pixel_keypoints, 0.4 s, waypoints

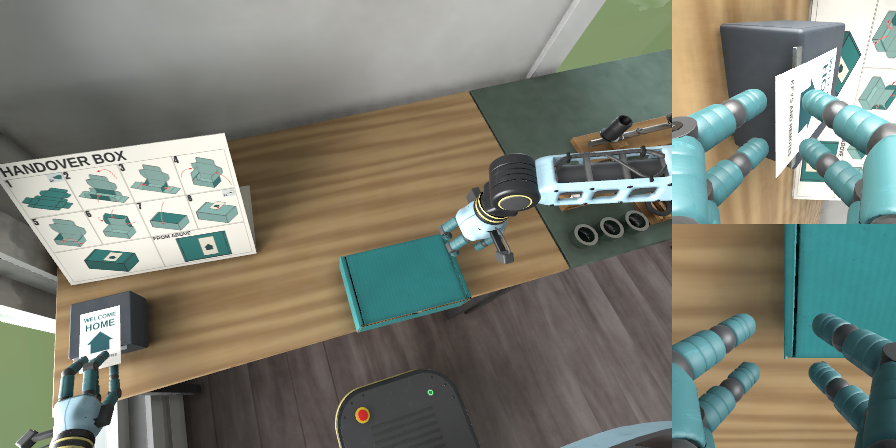R 260 34 742, -2 43 90, -97 23 -12, 34, tips 19 -25 131, 19 25 131, -19 25 131, -19 -25 131. L -450 270 691, -24 -55 80, -12 -80 -59, 21, tips 19 19 131, 19 -19 131, -19 -19 131, -19 19 131. Base. Camera 1607, 2 -42 -91

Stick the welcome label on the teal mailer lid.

R649482502639517502613528501t500500500i500500500m500500500r500500500 L243803502258698499270720504t500500500i500500500m500500500r500500500 B500500500
